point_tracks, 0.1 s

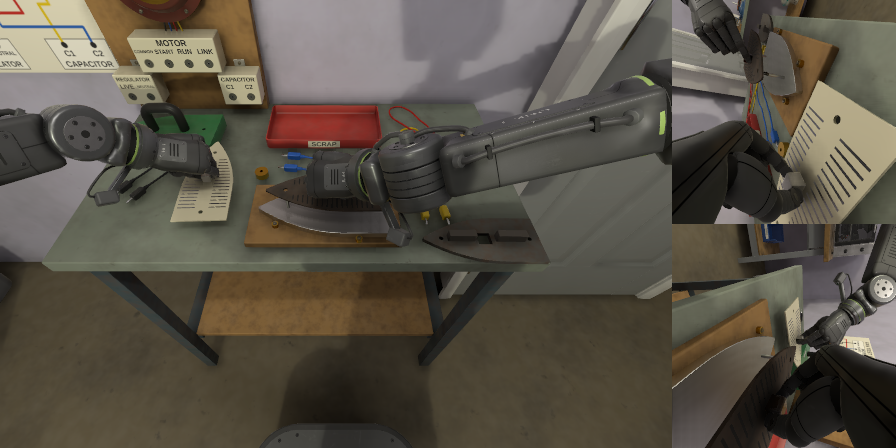R -10 -63 514, 0 -12 99, -100 0 0, 6, tips 13 26 104, 13 52 105, 5 37 53, -8 34 48, -18 35 43. L -238 -90 575, -4 10 99, -100 6 -4, 4, tips 13 -27 104, 14 -51 105, 5 -37 54, -8 -34 49, -18 -33 44. Base. Head 0 52. Camera 452, 0 -61 -79
0: (326.3, 184.6, 0.394)
1: (336.4, 184.6, 0.514)
2: (320.8, 184.7, 0.514)
3: (0.013, 0.026, 0.104)
4: (0.013, 0.052, 0.105)
5: (0.005, 0.037, 0.053)
6: (-0.008, 0.034, 0.048)
7: (-0.018, 0.035, 0.043)
10: (174.1, 152.0, 0.456)
11: (198.4, 174.0, 0.574)
12: (211.7, 173.3, 0.575)
13: (0.013, -0.027, 0.104)
14: (0.014, -0.051, 0.105)
15: (0.005, -0.037, 0.054)
16: (-0.008, -0.034, 0.049)
17: (-0.018, -0.033, 0.044)
base: (0.000, 0.000, 0.000)
head: (-0.001, 0.909)

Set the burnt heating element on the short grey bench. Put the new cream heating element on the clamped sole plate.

0: (326.8, 181.3, 0.390)
1: (335.1, 182.1, 0.509)
2: (322.8, 182.1, 0.509)
3: (0.014, 0.040, 0.099)
4: (0.015, 0.038, 0.100)
5: (0.005, 0.038, 0.053)
6: (-0.008, 0.035, 0.048)
10: (172.6, 149.3, 0.452)
11: (198.5, 172.0, 0.570)
12: (209.7, 171.4, 0.571)
13: (0.014, -0.040, 0.100)
14: (0.015, -0.038, 0.100)
15: (0.005, -0.038, 0.053)
16: (-0.008, -0.035, 0.047)
17: (-0.018, -0.034, 0.044)
head: (-0.004, 0.907)
